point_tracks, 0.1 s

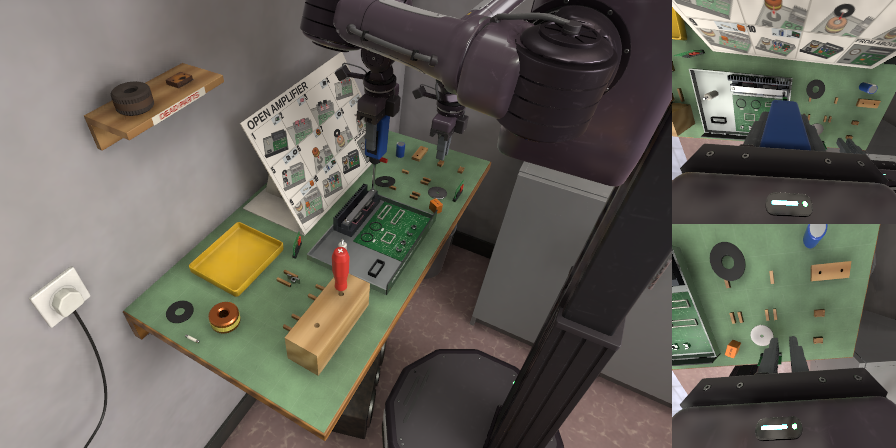R 276 -185 1223, 1 73 69, 51 -59 62, 15. L 92 -195 1086, 1 72 69, 51 -59 62, 42. Base. Camera 804, -1 -72 -69
0: (448.7, 110.3, 1.141)
1: (438.9, 154.9, 1.213)
2: (443.9, 148.2, 1.234)
10: (378.0, 90.3, 1.003)
11: (381.3, 131.9, 1.105)
12: (368.9, 144.9, 1.066)
base: (0.000, 0.000, 0.000)

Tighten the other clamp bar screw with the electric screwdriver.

0: (448.5, 110.3, 1.141)
1: (438.7, 154.9, 1.213)
2: (443.8, 148.2, 1.235)
10: (378.2, 91.1, 1.004)
11: (380.7, 133.5, 1.103)
12: (369.8, 144.7, 1.070)
